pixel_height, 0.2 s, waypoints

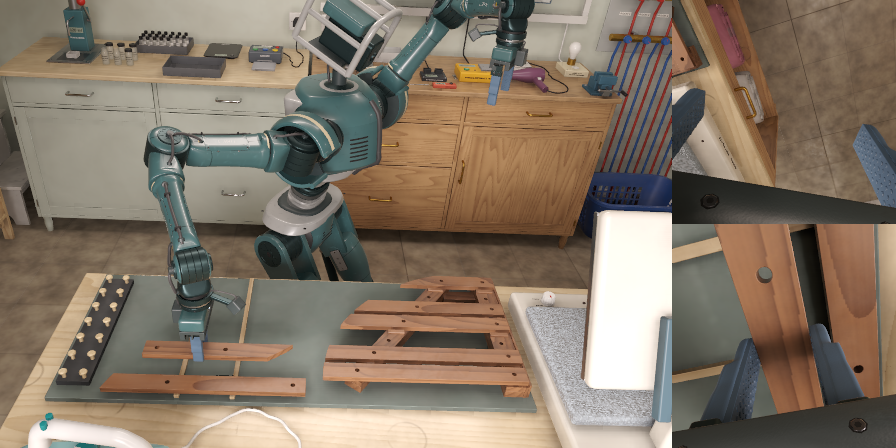R -231 879 862, 0 100 0, 1 0 -100, 38. L 429 501 1388, 0 100 0, 48 0 88, 110. Base. Camera 952, 3 55 84, 100 -5 0

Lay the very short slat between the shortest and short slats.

R216333097500486500498 L498092451 B500500500
